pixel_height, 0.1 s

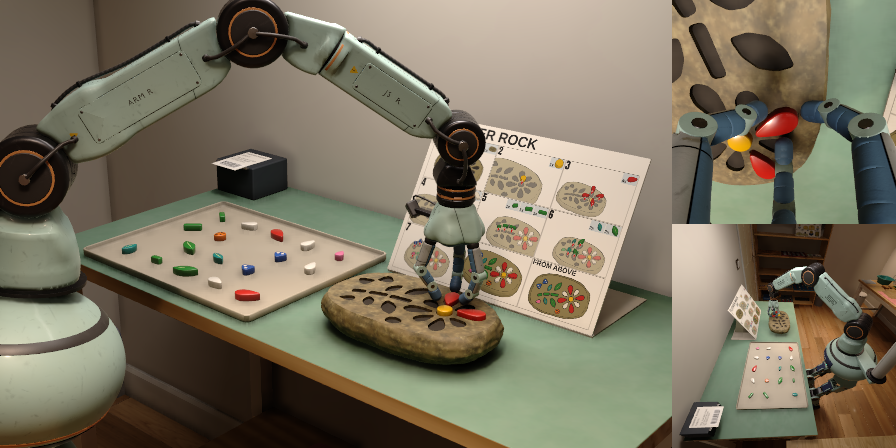R 182 677 1514, 0 100 0, 98 0 22, 34, tips 0 -25 147, 22 13 147, -22 13 147. Base. Camera 753, 0 35 94, 100 0 0

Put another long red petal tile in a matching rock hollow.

R448282088500500500501t500500500i500500500m499500500 B500500500
